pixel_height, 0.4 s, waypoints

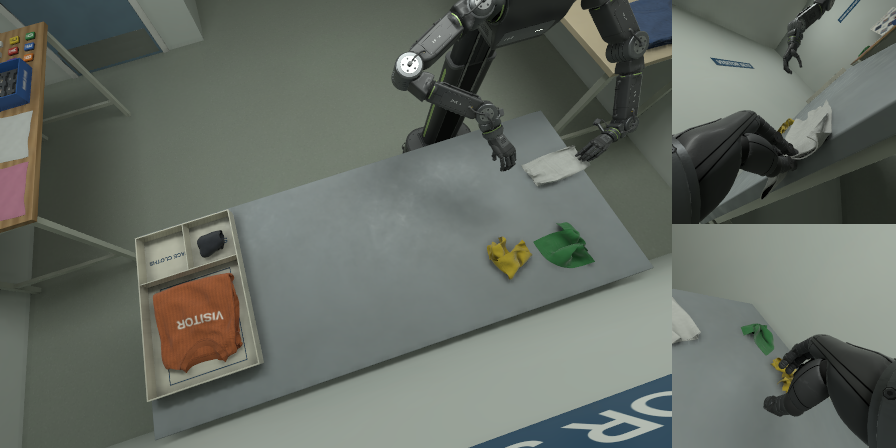R 532 984 594, 16 97 -21, 59 -26 -76, 41, tips 13 12 105, 18 65 105, 4 66 106, -10 66 102, -24 67 92. L 960 1175 723, -53 75 -40, 60 66 44, 0, tips 12 -31 106, 21 -38 104, 2 -39 106, -10 -38 102, -23 -40 92. Base. Camera 1187, -6 93 35, 100 7 0

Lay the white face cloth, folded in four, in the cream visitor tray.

R500161202500500500501t500499499i500500500m500500500r500500500l500500500 L586141151521503472500t503477491i494509496m502507496r500500500l500500500
